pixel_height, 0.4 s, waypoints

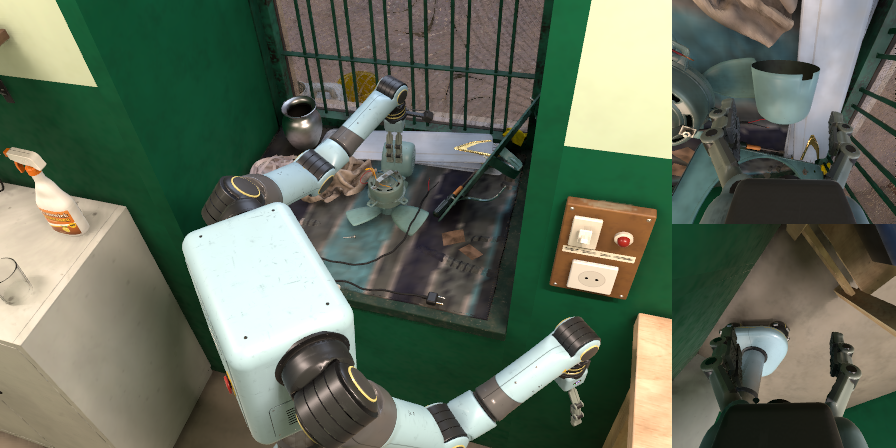R 317 1300 633, -4 100 -2, 43 0 -90, 104. L 36 1213 1414, 5 98 21, 24 -21 95, 104. Camera 1342, -9 73 67, 99 12 0

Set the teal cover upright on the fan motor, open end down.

R554397041500500500500 L401158056500501498500
